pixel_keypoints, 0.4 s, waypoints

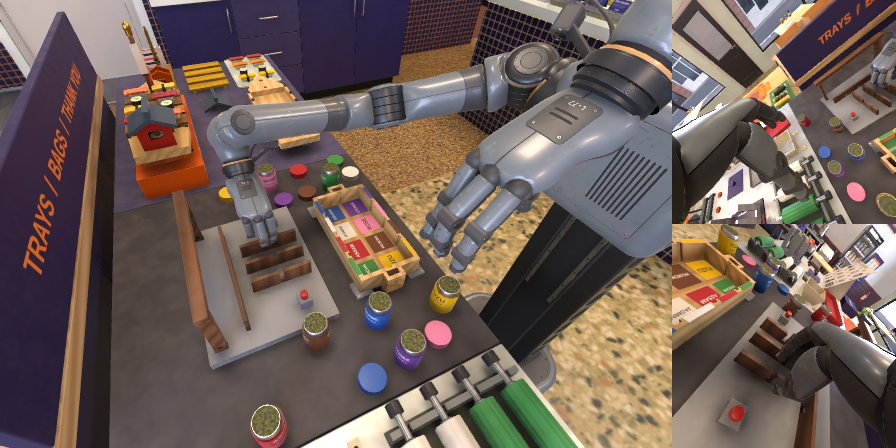R -159 17 732, -1 69 72, 40 66 -63, 28, tips 16 25 124, 26 69 124, 6 69 124, -13 40 67. L 154 -6 343, -1 68 73, 91 -31 29, 96, tips 17 13 122, 29 -106 123, 6 -107 125, -18 -107 121. Base. Camera 620, 1 -69 -73

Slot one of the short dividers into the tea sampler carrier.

R422463525429513518433530528t500507500i500496500m500494500r500500500 L696330500 B500500500
